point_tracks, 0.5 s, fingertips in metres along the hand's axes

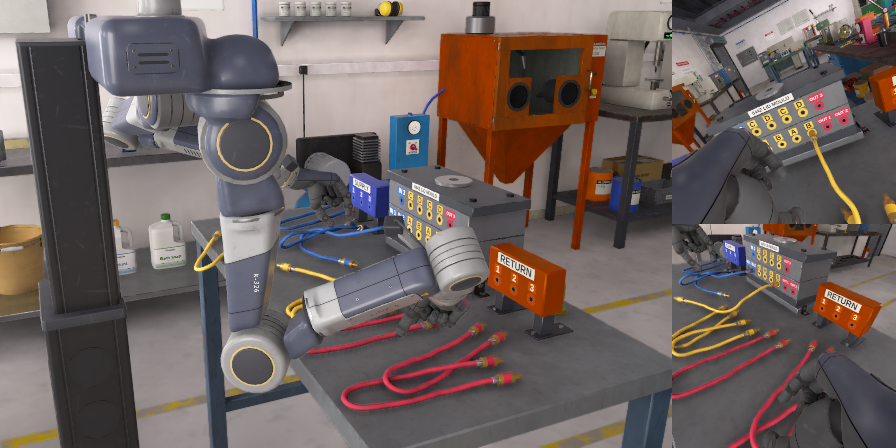R 116 157 1039, -43 73 53, 54 -26 80, 19, tips 15 23 124, 16 71 126, 6 43 75, -10 40 66, -21 39 60. L 6 -17 1446, 42 87 25, -78 49 -40, 19, tips 15 -23 124, 15 -71 125, 6 -44 74, -10 -40 66, -22 -39 60. Base. Camera 1445, 0 -95 -31
0: (447.7, 269.7, 0.975)
1: (402.7, 327.4, 1.023)
2: (413.9, 317.8, 1.055)
3 thumb: (0.015, 0.023, 0.124)
4 index: (0.016, 0.071, 0.126)
5 middle: (0.006, 0.043, 0.075)
6 ring: (-0.010, 0.040, 0.066)
7 little: (-0.021, 0.039, 0.060)
10: (314.4, 166.3, 1.416)
11: (330.8, 219.5, 1.438)
12: (344.6, 210.9, 1.454)
13 thumb: (0.015, -0.023, 0.124)
14 index: (0.015, -0.071, 0.125)
15 middle: (0.006, -0.044, 0.074)
16 ring: (-0.010, -0.040, 0.066)
17 little: (-0.022, -0.039, 0.060)
base: (0.000, 0.000, 0.000)

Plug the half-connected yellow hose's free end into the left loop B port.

0: (447.8, 269.6, 0.975)
1: (402.6, 327.5, 1.022)
2: (413.9, 318.1, 1.054)
3 thumb: (0.015, 0.022, 0.124)
7 little: (-0.020, 0.039, 0.060)
10: (314.6, 166.5, 1.416)
11: (330.8, 219.7, 1.438)
12: (344.9, 211.0, 1.454)
13 thumb: (0.015, -0.024, 0.124)
14 index: (0.014, -0.071, 0.125)
17 little: (-0.021, -0.039, 0.059)
base: (0.001, 0.051, -0.002)
